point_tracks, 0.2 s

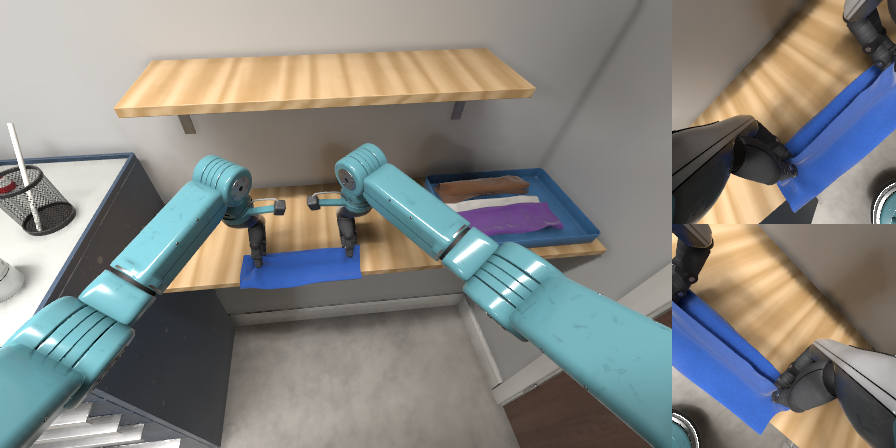R 27 56 670, 5 93 35, -10 -35 93, 0, tips 13 40 124, 20 48 125, 2 47 125. L -165 77 651, 5 94 35, 9 34 -93, 0, tips 16 -41 125, 21 -52 126, 5 -48 126. Base. Camera 563, 0 -67 -74
0: (345.0, 196.0, 0.628)
1: (347.8, 250.6, 0.661)
2: (346.6, 246.7, 0.679)
3: (0.013, 0.040, 0.124)
4: (0.020, 0.048, 0.125)
5: (0.002, 0.047, 0.125)
10: (250.0, 205.3, 0.609)
11: (257.3, 261.1, 0.642)
12: (258.7, 256.8, 0.660)
13: (0.016, -0.041, 0.125)
14: (0.021, -0.052, 0.126)
15: (0.005, -0.048, 0.126)
base: (0.000, 0.000, 0.000)

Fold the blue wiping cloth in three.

0: (344.9, 195.9, 0.629)
1: (347.8, 250.3, 0.663)
2: (346.6, 246.4, 0.681)
3: (0.017, 0.057, 0.117)
4: (0.020, 0.039, 0.120)
5: (0.004, 0.044, 0.123)
10: (249.7, 205.2, 0.611)
11: (257.0, 260.8, 0.643)
12: (258.4, 256.5, 0.662)
13: (0.017, -0.058, 0.117)
14: (0.020, -0.042, 0.121)
15: (0.004, -0.045, 0.123)
